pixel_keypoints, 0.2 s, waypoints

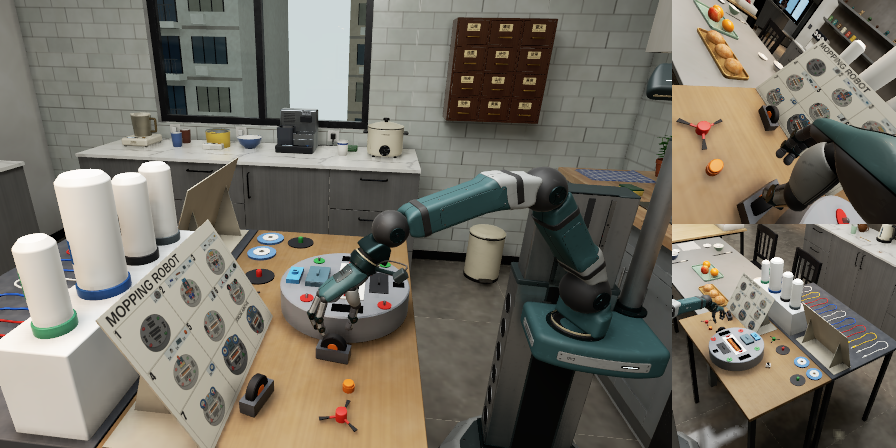R 0 216 884, -2 93 37, -97 7 -25, 40, tips 15 19 124, 24 74 126, 6 74 125. Base. Camera 1495, 2 -93 -37

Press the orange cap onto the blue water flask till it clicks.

R511611459521682463496691460t500500500i500500500m500500500 B500500500
